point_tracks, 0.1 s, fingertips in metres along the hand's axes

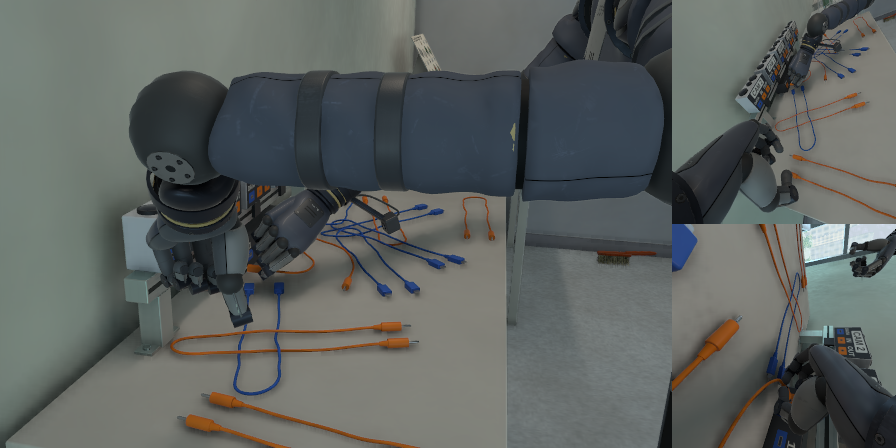R -109 74 993, -65 65 39, -26 30 -92, 0, tips 17 36 106, 19 55 108, 7 45 63, -10 43 56, -22 42 51. L -93 79 600, 14 91 38, 36 31 -88, 16, tips 17 -25 106, 17 -69 108, 7 -44 74, -10 -40 66, -21 -39 59. Base. Camera 397, 1 -95 -31
0: (313.0, 220.1, 0.946)
1: (264.8, 269.7, 1.002)
2: (260.0, 274.5, 0.984)
3 thumb: (0.017, 0.036, 0.106)
4 index: (0.019, 0.055, 0.108)
5 middle: (0.007, 0.045, 0.063)
6 ring: (-0.010, 0.043, 0.056)
7 little: (-0.022, 0.042, 0.051)
10: (204.1, 186.9, 0.555)
11: (237.4, 318.6, 0.584)
12: (228.6, 301.9, 0.616)
13 thumb: (0.017, -0.025, 0.106)
14 index: (0.017, -0.069, 0.108)
15 middle: (0.007, -0.044, 0.074)
16 ring: (-0.010, -0.040, 0.066)
17 little: (-0.021, -0.039, 0.059)
base: (0.000, 0.000, 0.000)

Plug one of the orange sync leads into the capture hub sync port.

0: (310.8, 219.5, 0.945)
1: (262.7, 269.2, 1.002)
2: (257.8, 274.0, 0.983)
3 thumb: (0.018, 0.043, 0.103)
4 index: (0.020, 0.049, 0.104)
5 middle: (0.007, 0.045, 0.062)
7 little: (-0.021, 0.041, 0.051)
10: (204.2, 186.9, 0.555)
11: (237.5, 318.7, 0.584)
12: (228.6, 301.8, 0.616)
